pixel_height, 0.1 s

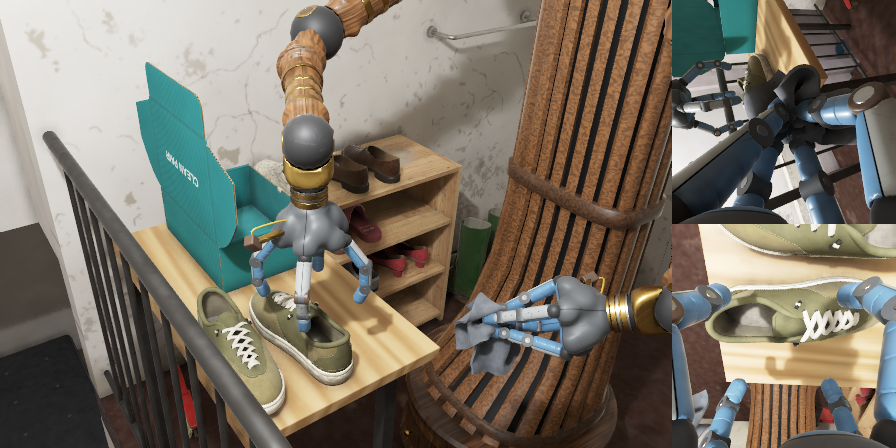R -36 643 854, 1 100 1, 11 -2 99, 145, tips 0 -82 179, 82 0 179, 0 82 179, -82 0 179. L 283 675 815, -85 39 36, 53 65 55, 20, tips 0 31 172, 15 13 185, 3 -8 183, -13 7 184. Base. Camera 777, 1 51 86, 100 -1 0

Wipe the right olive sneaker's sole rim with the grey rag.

R309294130499499501501t500500500i500500500m500500500r500500500 L510337079508502518485t500490495i442487459m497551462r556493459 B500500500
